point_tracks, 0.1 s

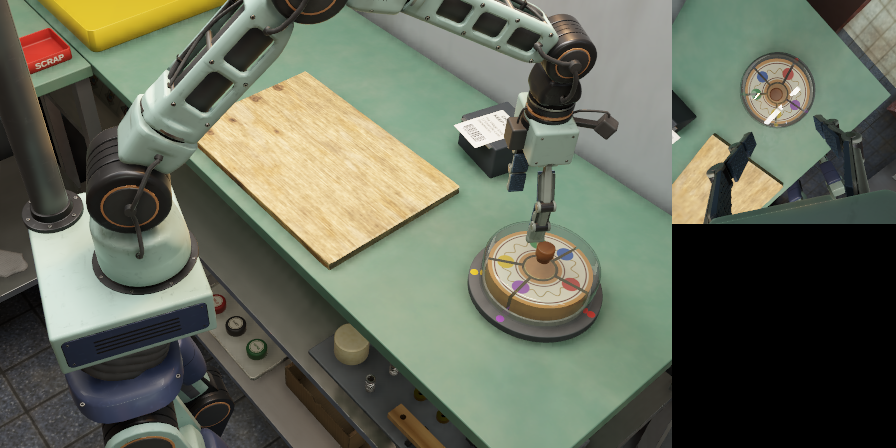R 288 -25 1225, 0 70 71, 10 71 -70, 100. Base. Camera 1054, 1 -70 -71
0: (539.4, 145.1, 1.140)
1: (514.6, 179.9, 1.267)
2: (535.8, 234.6, 1.183)
base: (0.000, 0.000, 0.000)

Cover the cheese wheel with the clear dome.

done
